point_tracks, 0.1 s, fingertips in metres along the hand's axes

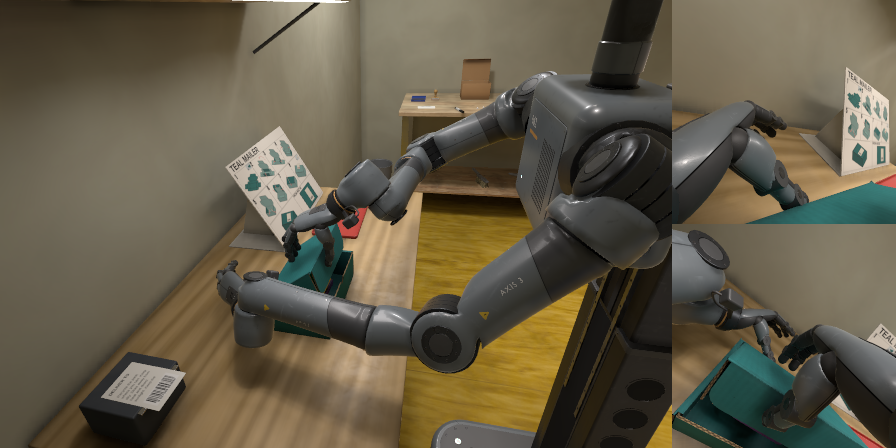R -61 73 843, -7 86 51, -96 -19 19, 64, tips 15 2 123, 27 82 125, 6 83 125, -16 83 121. L -201 124 916, 23 -8 97, 93 30 -20, 90, tips 15 4 124, 29 -102 125, 6 -103 124, -18 -102 121. Base. Camera 1506, -4 -87 -49
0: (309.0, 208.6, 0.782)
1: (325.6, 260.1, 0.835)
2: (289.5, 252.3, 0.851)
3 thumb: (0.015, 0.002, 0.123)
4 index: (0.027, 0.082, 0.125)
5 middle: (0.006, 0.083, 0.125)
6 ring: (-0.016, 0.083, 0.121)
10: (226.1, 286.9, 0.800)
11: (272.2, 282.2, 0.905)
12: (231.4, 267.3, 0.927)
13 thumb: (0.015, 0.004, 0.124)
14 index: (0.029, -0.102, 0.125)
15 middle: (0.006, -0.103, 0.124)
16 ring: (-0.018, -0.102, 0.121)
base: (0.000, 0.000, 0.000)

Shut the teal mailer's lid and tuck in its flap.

0: (318.6, 217.5, 0.789)
1: (323.1, 266.8, 0.850)
2: (294.3, 256.5, 0.858)
3 thumb: (0.018, 0.031, 0.122)
10: (227.6, 287.8, 0.801)
11: (274.8, 283.4, 0.906)
12: (231.9, 268.1, 0.930)
13 thumb: (0.021, 0.024, 0.117)
14 index: (0.028, -0.102, 0.125)
15 middle: (0.006, -0.102, 0.124)
16 ring: (-0.017, -0.103, 0.121)
